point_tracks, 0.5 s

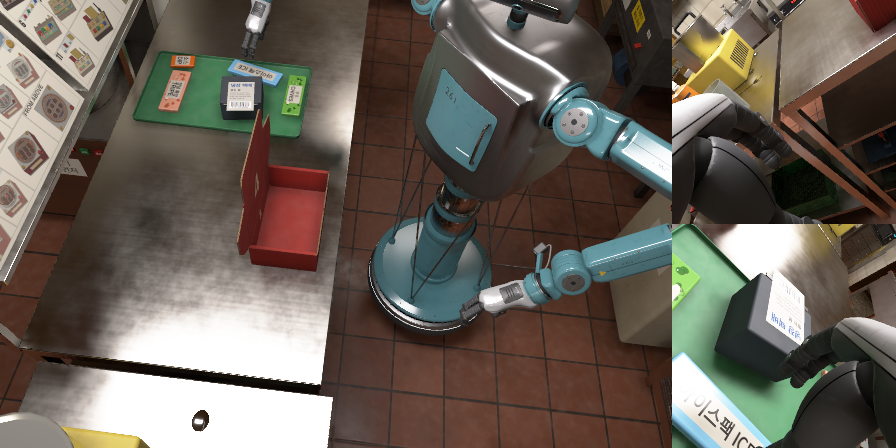R -243 -539 1702, -21 48 85, -33 78 -53, 72, tips 15 3 124, 21 90 126, 4 91 126. L 315 198 1227, -18 56 81, 96 -9 27, 60, tips 15 -9 125, 21 -84 125, 4 -85 125. Base. Camera 2115, 4 -54 -84
0: (258.3, 12.4, 1.600)
1: (260.7, 34.9, 1.726)
2: (248.2, 53.7, 1.678)
3: (0.015, 0.003, 0.124)
4: (0.021, 0.090, 0.126)
5: (0.004, 0.091, 0.126)
10: (503.0, 288.6, 1.130)
11: (496.0, 311.7, 1.238)
12: (463.2, 316.5, 1.216)
13: (0.015, -0.009, 0.125)
14: (0.021, -0.084, 0.125)
15: (0.004, -0.085, 0.125)
base: (0.000, 0.000, 0.000)

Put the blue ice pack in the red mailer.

0: (254.3, 30.8, 1.645)
1: (261.9, 53.2, 1.771)
2: (249.4, 71.9, 1.722)
10: (503.0, 288.7, 1.130)
11: (496.0, 311.8, 1.238)
12: (463.2, 316.5, 1.216)
